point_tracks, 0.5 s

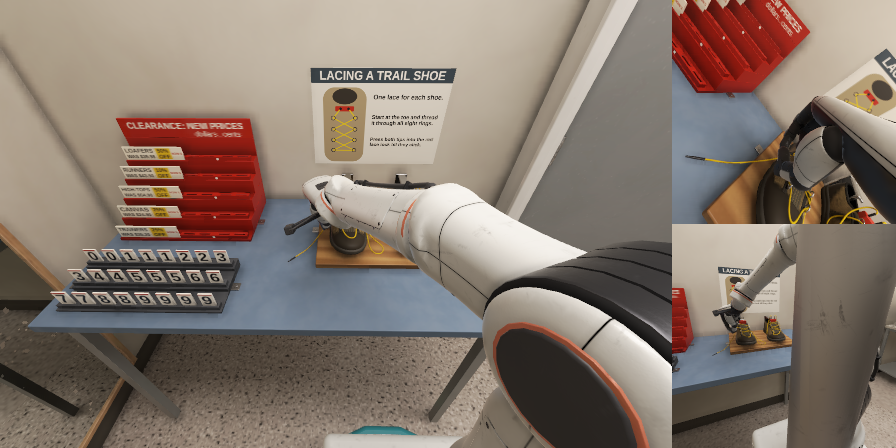R -44 -18 795, 5 48 88, -37 -80 46, 0, tips 24 57 155, 27 74 157, 10 63 93, -14 60 83, -31 58 75. Base. Camera 587, 0 -78 -63
0: (315.4, 193.4, 0.690)
1: (321.2, 219.5, 0.790)
2: (318.9, 214.2, 0.799)
3: (0.024, 0.057, 0.155)
4: (0.027, 0.074, 0.157)
5: (0.010, 0.063, 0.093)
6: (-0.014, 0.060, 0.083)
7: (-0.031, 0.058, 0.075)
base: (0.000, 0.000, 0.000)

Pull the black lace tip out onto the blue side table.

0: (315.0, 192.0, 0.689)
1: (320.1, 220.5, 0.785)
2: (317.4, 215.5, 0.795)
3: (0.025, 0.061, 0.152)
4: (0.028, 0.070, 0.155)
5: (0.009, 0.063, 0.092)
7: (-0.030, 0.058, 0.075)
